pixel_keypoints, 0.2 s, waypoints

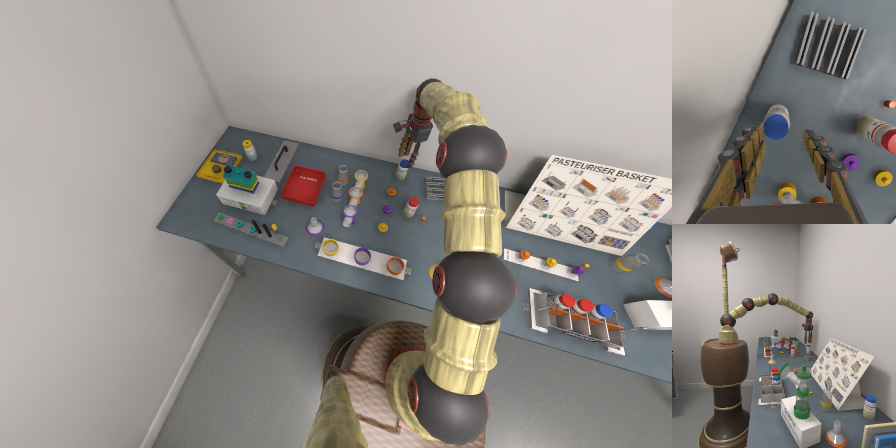R 289 -268 1003, 0 47 88, 23 86 -46, 52. Base. Camera 895, 0 -47 -88

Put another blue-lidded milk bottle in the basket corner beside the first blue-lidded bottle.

R578365500 B500500500
